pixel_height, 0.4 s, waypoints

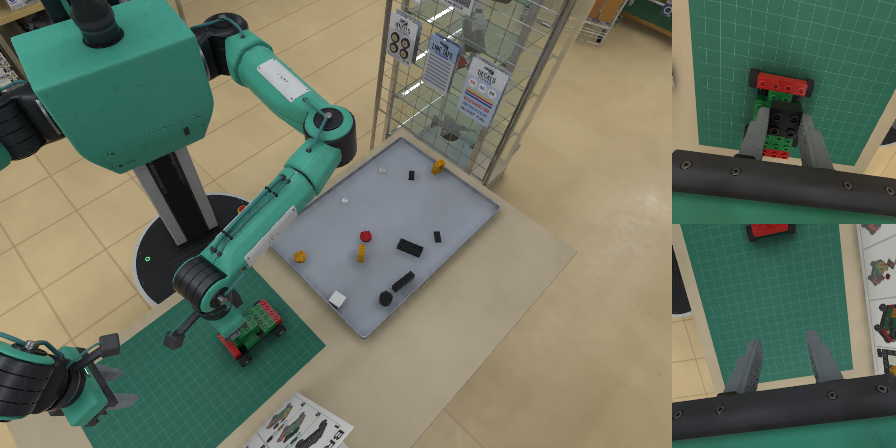R -353 751 162, 20 96 18, 68 -1 -73, 46. L -212 849 303, 0 100 1, -69 -1 72, 31. Base. Camera 963, 1 84 55, 100 -1 0

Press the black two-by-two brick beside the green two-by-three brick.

R120386212500500500500 L225333101499500500469 B500500500
